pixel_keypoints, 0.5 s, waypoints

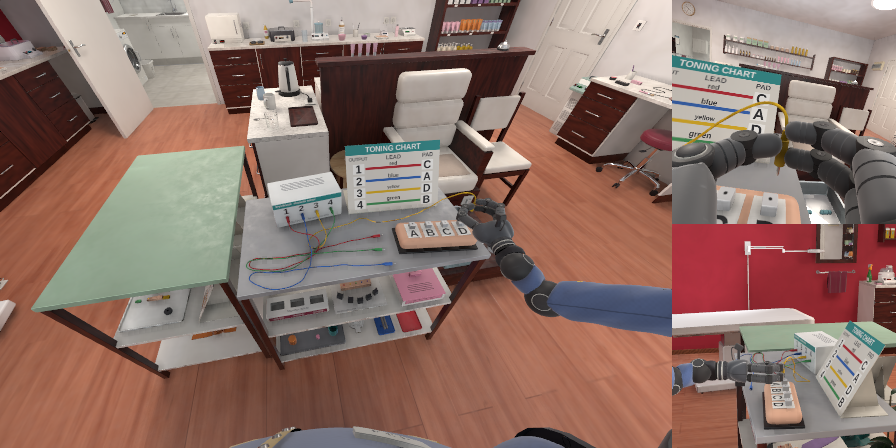R 474 -69 871, -6 -71 71, 99 -12 -4, 2, tips 0 -14 158, 15 10 160, -15 11 160. Base. Camera 752, -1 -70 -71

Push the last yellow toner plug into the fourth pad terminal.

R651504519633467516637467517t500508495i500493496m500493496 B500500500
